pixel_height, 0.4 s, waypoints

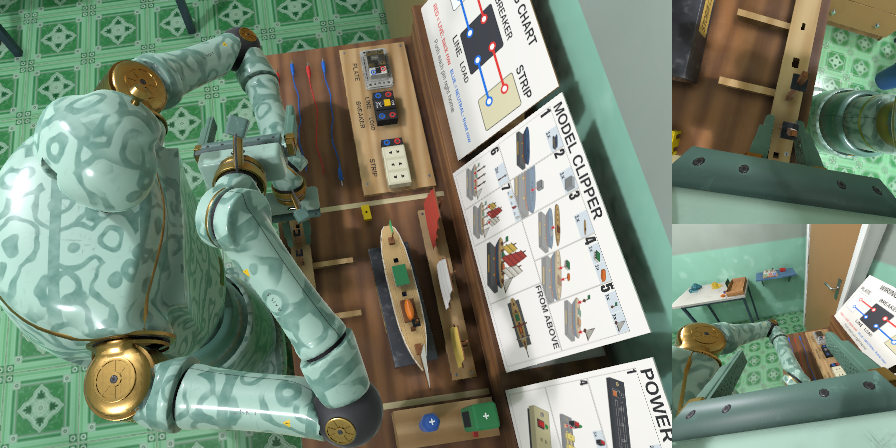R -150 733 455, -2 40 92, 99 -12 7, 110. L -118 1174 430, 7 89 -46, -99 0 -14, 28. Base. Camera 1225, -3 93 37, 100 3 0

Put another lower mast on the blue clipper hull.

R250120492 L298238051500500500472 B500500500
